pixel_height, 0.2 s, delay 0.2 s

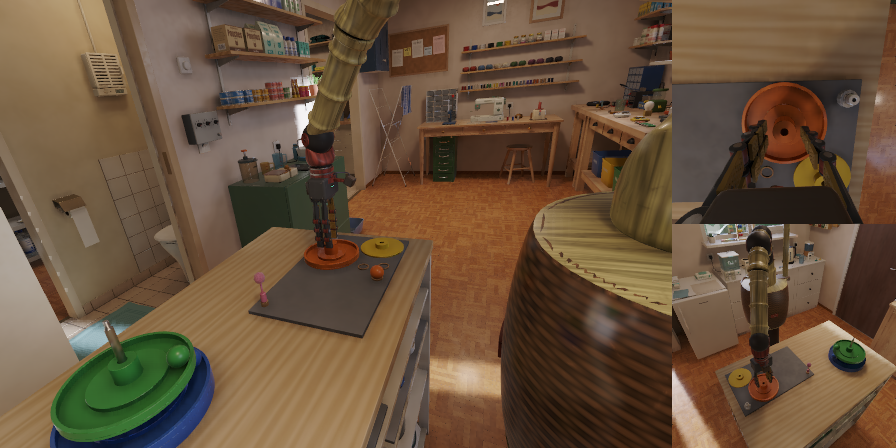R -57 383 860, 0 100 0, 38 0 92, 53. Base. Camera 458, -4 37 93, 100 10 0

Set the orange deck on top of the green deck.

R329243049500500500474 B500500500
